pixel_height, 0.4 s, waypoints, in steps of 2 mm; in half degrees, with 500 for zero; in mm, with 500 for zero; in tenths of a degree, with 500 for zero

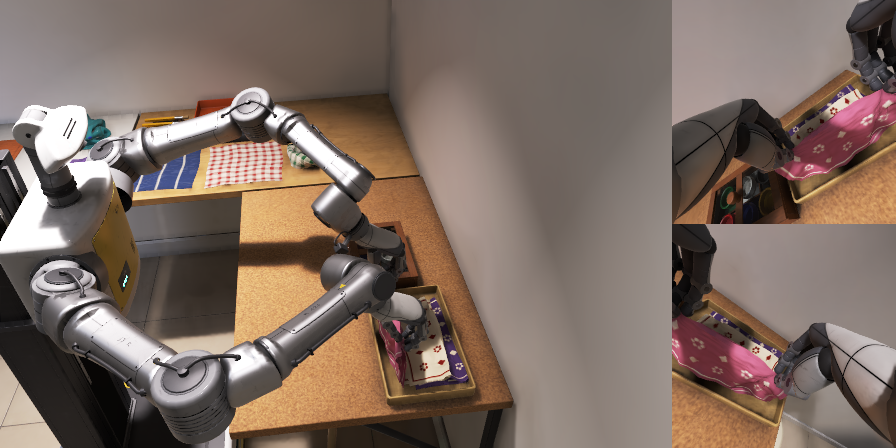R 102 890 729, 1 100 0, 100 -1 9, 0, tips 18 46 132, 25 61 134, 6 62 134, -11 59 131. L 83 889 903, 2 100 0, -100 2 -9, 0, tips 18 -47 133, 25 -60 135, 6 -58 134, -11 -54 131. Base. Camera 1805, -2 63 78, 100 4 0

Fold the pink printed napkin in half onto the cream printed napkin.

R406338453500500500500t500503499i500498499m500499500r500500500 L390279454500500500500t500494498i499506498m500501499r500500500 B500500500
